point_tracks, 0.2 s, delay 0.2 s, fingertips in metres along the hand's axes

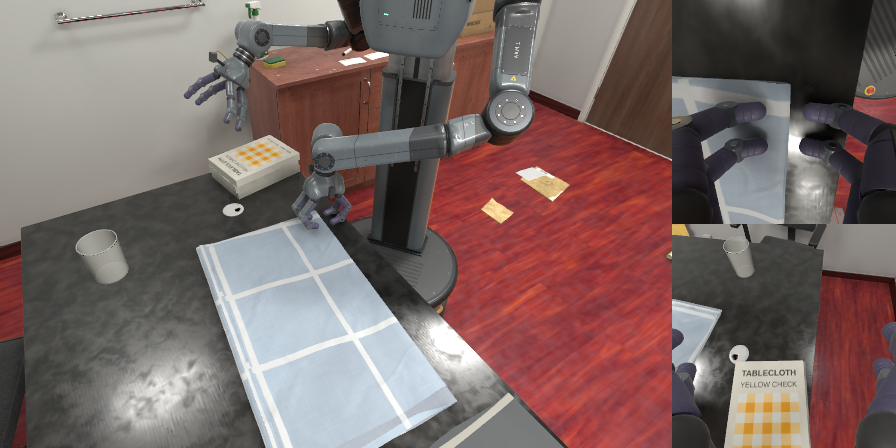R -373 -323 1213, -54 84 7, -67 -48 56, 151, tips 22 -114 156, 22 114 160, -22 116 159, -22 -116 159. L -44 -3 1216, -8 78 62, 89 -22 40, 37, tips 22 28 156, 22 -28 156, -22 -28 155, -22 27 156. Camera 784, 0 -76 -65
0: (229.7, 78.2, 1.204)
1: (223.7, 123.4, 1.165)
2: (194.6, 104.1, 1.261)
3 thumb: (0.022, -0.114, 0.156)
4 index: (0.022, 0.114, 0.160)
5 middle: (-0.022, 0.116, 0.159)
6 ring: (-0.022, -0.116, 0.159)
10: (322.6, 187.9, 1.142)
11: (328.6, 219.8, 1.227)
12: (311.3, 224.0, 1.204)
13 thumb: (0.022, 0.028, 0.156)
14 index: (0.022, -0.028, 0.156)
15 middle: (-0.022, -0.028, 0.155)
16 ring: (-0.022, 0.027, 0.156)

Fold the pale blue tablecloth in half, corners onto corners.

0: (229.6, 78.2, 1.204)
1: (223.6, 123.4, 1.165)
2: (194.5, 104.1, 1.261)
3 thumb: (0.022, -0.115, 0.157)
4 index: (0.022, 0.116, 0.158)
10: (322.5, 188.1, 1.141)
11: (327.1, 220.2, 1.225)
12: (312.7, 223.8, 1.206)
13 thumb: (0.022, 0.023, 0.156)
14 index: (0.022, -0.023, 0.156)
15 middle: (-0.022, -0.023, 0.156)
16 ring: (-0.022, 0.022, 0.156)
